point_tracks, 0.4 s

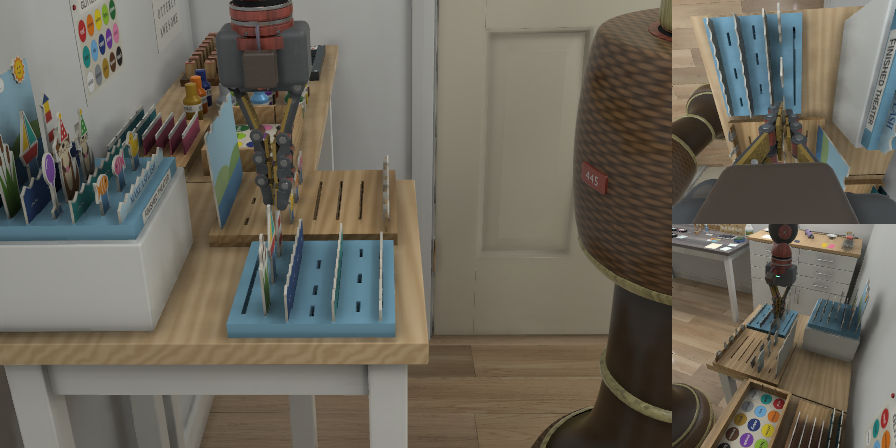R -67 -40 933, 4 90 44, -100 2 7, 2. Camera 1261, -4 -90 -43
0: (266.2, 81.4, 0.881)
1: (284.5, 186.8, 0.933)
2: (265.1, 187.1, 0.934)

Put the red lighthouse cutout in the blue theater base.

0: (266.6, 82.9, 0.882)
1: (286.2, 188.1, 0.933)
2: (264.1, 188.6, 0.935)
